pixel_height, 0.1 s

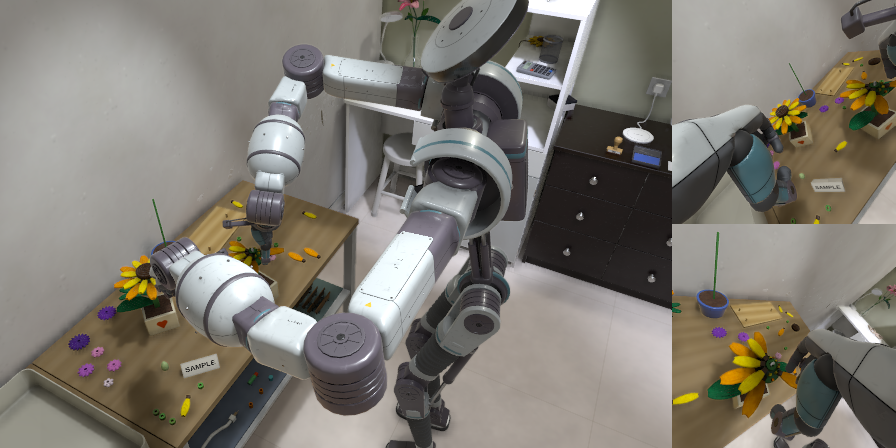R -205 1044 1120, 3 100 -9, -15 10 98, 39, tips 22 17 145, 22 99 147, 9 54 92. L -378 968 867, 0 100 0, 68 0 -74, 14, tips 24 -34 133, 26 -82 135, 9 -54 93. Base. Camera 1271, 0 64 77, 100 0 0

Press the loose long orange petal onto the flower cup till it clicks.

R262253224498500500501t499500500i500499499m500500500 L178300303t500500500i500500500m500500500 B500500500
